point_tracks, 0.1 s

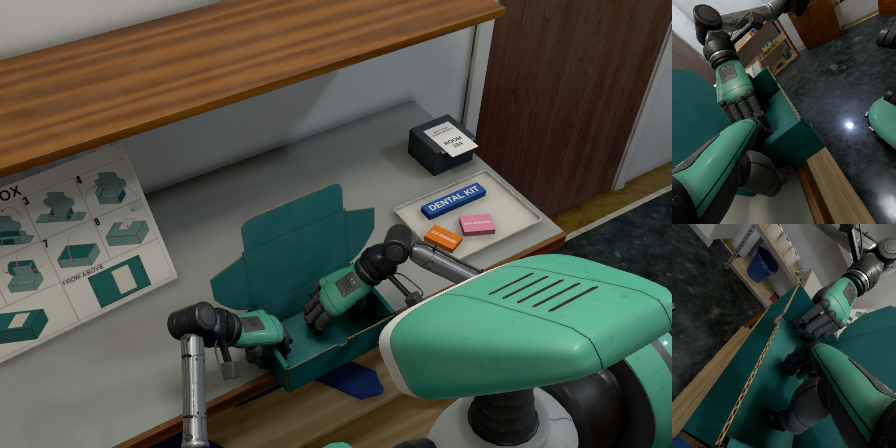R 1 187 1363, -12 53 84, -87 34 -34, 62, tips 14 11 124, 20 89 125, 4 85 125, -12 86 121, -28 88 109. L -117 254 1295, 8 68 73, -87 41 -28, 3, tips 15 -39 122, 18 -57 124, 4 -58 123, -13 -58 121, -28 -58 109. Base. Camera 1110, -1 -71 -70
0: (343.7, 291.6, 1.263)
1: (353.9, 311.5, 1.377)
2: (317.0, 328.0, 1.349)
3: (0.014, 0.011, 0.124)
4: (0.020, 0.089, 0.125)
5: (0.004, 0.085, 0.125)
6: (-0.012, 0.086, 0.121)
7: (-0.028, 0.088, 0.109)
10: (260.9, 324.0, 1.207)
11: (265.5, 364.3, 1.291)
12: (276.8, 358.4, 1.298)
13: (0.015, -0.039, 0.122)
14: (0.018, -0.057, 0.124)
15: (0.004, -0.058, 0.123)
16: (-0.013, -0.058, 0.121)
17: (-0.028, -0.058, 0.109)
base: (0.000, 0.000, 0.000)

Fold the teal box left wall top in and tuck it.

0: (343.1, 279.0, 1.275)
1: (356.3, 303.2, 1.385)
2: (318.3, 318.3, 1.359)
3: (0.015, 0.010, 0.124)
4: (0.021, 0.087, 0.125)
5: (0.004, 0.086, 0.125)
10: (264.2, 316.5, 1.219)
11: (269.2, 356.5, 1.304)
12: (279.0, 351.4, 1.310)
13: (0.019, -0.070, 0.106)
14: (0.020, -0.038, 0.116)
15: (0.005, -0.051, 0.120)
16: (-0.012, -0.056, 0.120)
17: (-0.027, -0.056, 0.109)
